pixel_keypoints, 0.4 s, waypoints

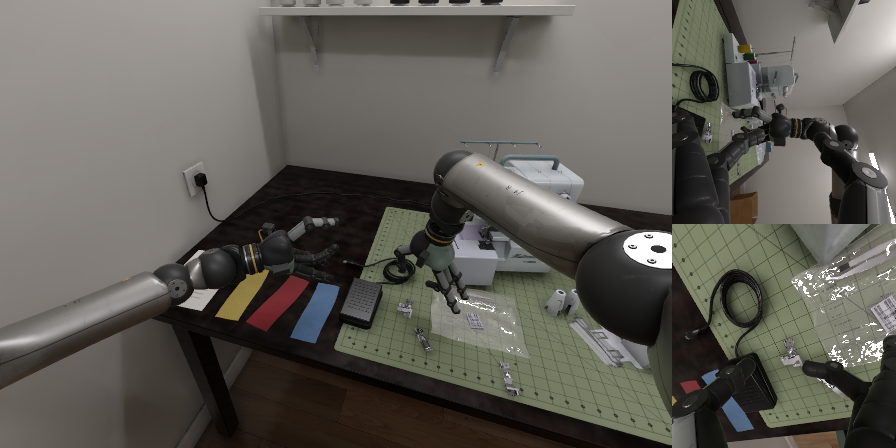R 191 128 737, -10 71 70, 77 50 -40, 51, tips 0 -42 141, 23 103 129, 0 26 131, -23 103 129. L -11 32 663, 94 -23 25, 0 -73 -69, 56, tips 0 44 145, 23 -100 132, 0 -30 147, -23 -103 129. Camera 594, 0 -84 -55

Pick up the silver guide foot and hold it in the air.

R588537515568580506588594520t500515488i500500500m500491500r500500500 L437543503492507515493532489t500485500i500497497m500513500r500500500
